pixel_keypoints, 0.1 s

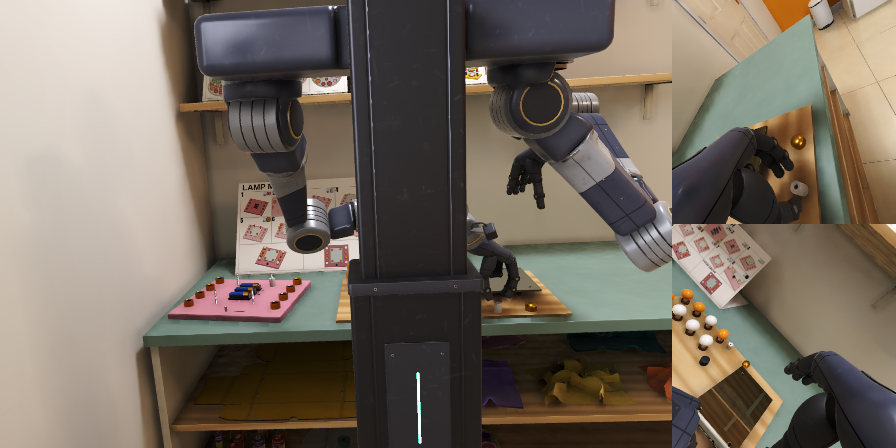R 432 -63 1189, 3 94 34, -22 -32 92, 96, tips 15 -12 123, 21 106 124, 4 106 125, -13 107 122, -28 104 102. L 361 154 1165, 6 98 21, -93 13 -34, 30, tips 15 -24 124, 24 -69 125, 7 -69 126, -10 -40 66, -21 -39 59. Base. Camera 460, -6 -98 -20

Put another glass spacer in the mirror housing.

R692380500702468500674448500 L660535503652615504667610502t500495500i500504501m500506500r500500500l500500500 B500500500
